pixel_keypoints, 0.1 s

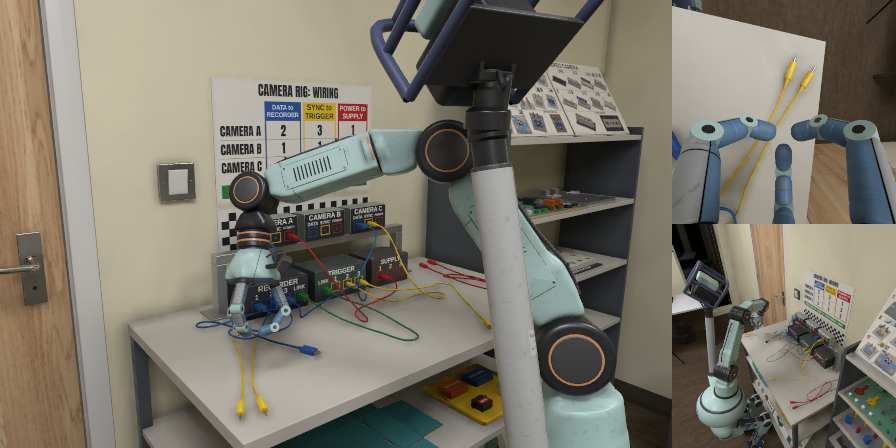R -145 192 868, 1 98 -22, -97 -4 -25, 19, tips 0 -18 132, 15 8 132, -15 8 133. Base. Camera 1296, 0 -98 -20

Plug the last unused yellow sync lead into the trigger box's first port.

R408577488419681478394681465t500501500i500500500m500501500 B500500500
